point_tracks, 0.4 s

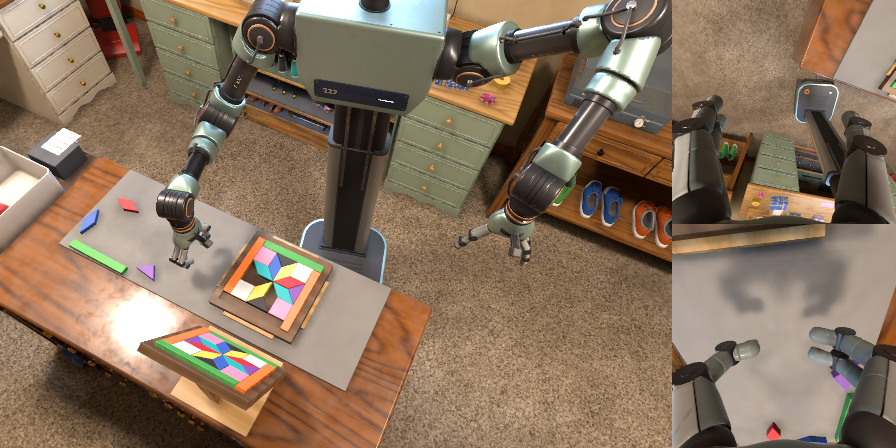R -400 81 1259, -6 54 84, -47 73 -50, 48, tips 0 -33 130, 12 32 131, -12 32 131. L 355 59 1004, -6 54 84, -98 -18 5, 126, tips 0 75 145, 12 -74 147, -12 -74 147. Base. Camera 2084, 6 -54 -84
0: (185.3, 229.3, 1.158)
1: (202.2, 242.3, 1.276)
2: (187.3, 260.5, 1.242)
3: (0.000, -0.033, 0.130)
4: (0.012, 0.032, 0.131)
5: (-0.012, 0.032, 0.131)
10: (511.8, 220.6, 0.903)
11: (459.0, 243.1, 1.008)
12: (523.2, 255.1, 1.000)
13: (0.000, 0.075, 0.145)
14: (0.012, -0.074, 0.147)
15: (-0.012, -0.074, 0.147)
base: (0.000, 0.000, 0.000)

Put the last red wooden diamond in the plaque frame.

0: (151.8, 205.1, 1.193)
1: (171.9, 219.9, 1.311)
2: (155.8, 236.9, 1.277)
4: (0.012, 0.033, 0.132)
10: (511.8, 220.8, 0.903)
11: (459.1, 243.2, 1.008)
12: (523.2, 255.3, 1.000)
